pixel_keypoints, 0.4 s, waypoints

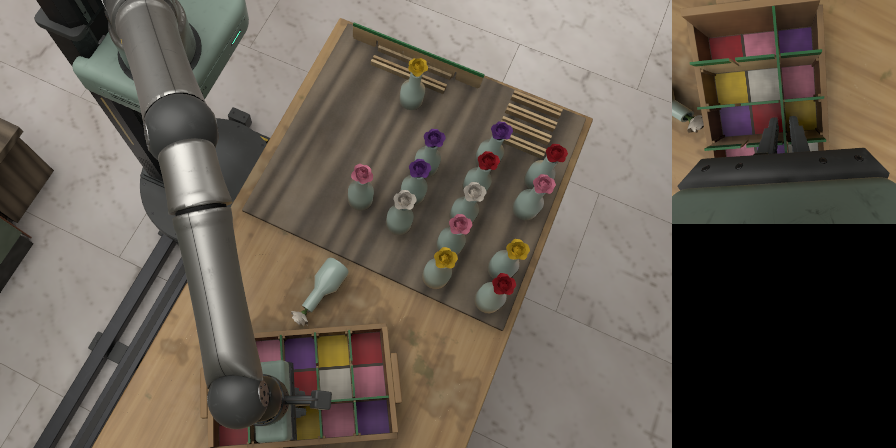R -62 289 993, 28 30 91, 7 94 -33, 16. Base. Camera 1946, 0 -33 -94

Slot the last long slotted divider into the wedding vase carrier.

R432734473460725476460760476 B500500500
